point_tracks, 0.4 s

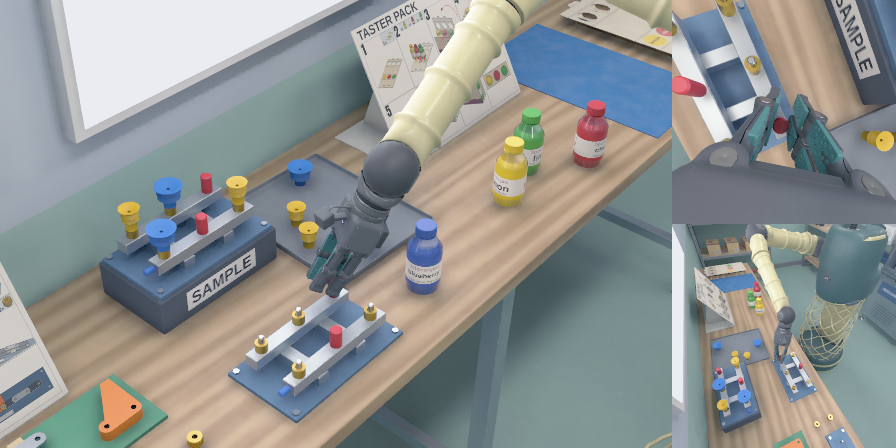R -16 89 1690, -44 75 49, -17 -61 77, 19. Camera 1996, 0 -79 -61
0: (357.9, 222.6, 1.630)
1: (327.0, 285.2, 1.675)
2: (323.2, 269.8, 1.705)

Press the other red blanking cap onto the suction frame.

0: (357.7, 228.0, 1.637)
1: (326.0, 286.4, 1.689)
2: (324.0, 278.4, 1.704)
